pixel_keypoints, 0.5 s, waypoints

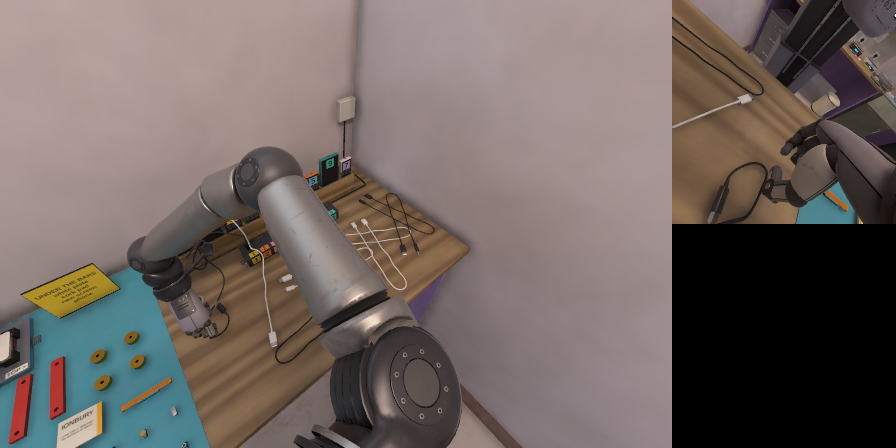R -270 215 596, 3 54 84, 50 72 -48, 10, tips 14 22 90, 15 52 91, 5 37 62, -8 34 55. Base. Head -63 46. Camera 1493, 0 -69 -72

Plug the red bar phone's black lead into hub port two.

R362636509375634514386636542t501504501i500501501m500500500r500500500 B500500500
